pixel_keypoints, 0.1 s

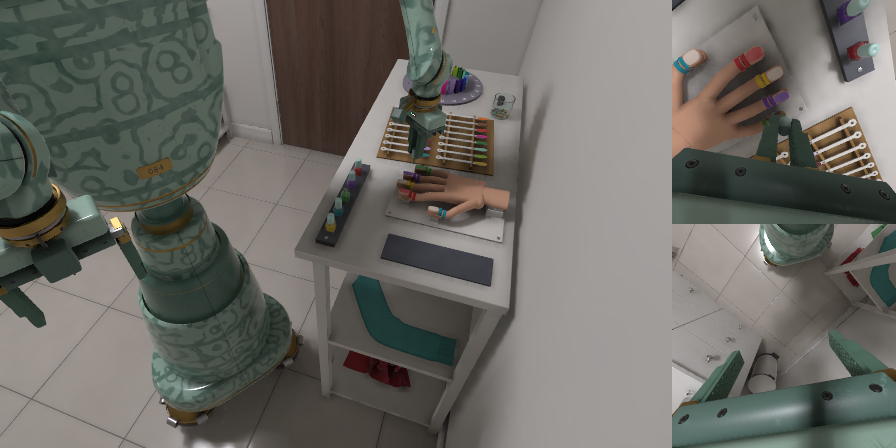R -309 84 512, 0 69 72, 81 -42 40, 110. L 192 -176 980, 1 69 73, -50 -63 60, 14. Base. Camera 1486, 0 -69 -72

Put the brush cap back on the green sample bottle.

R204500500 L564331482555394481562402486 B500500500
